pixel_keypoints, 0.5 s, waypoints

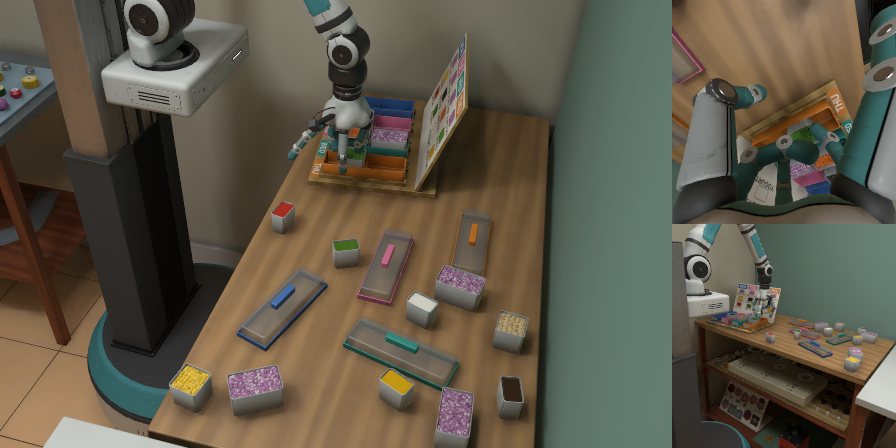R 20 -148 1492, -2 77 63, 12 -63 77, 71, tips 0 -45 147, 110 -36 130, 25 35 146, -25 35 147, 20 7 94. Base. Camera 954, 2 -77 -64

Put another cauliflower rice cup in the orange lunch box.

R510324500506413502511381499t500499500i502499498m500500500r500500500l500500500 B506364499
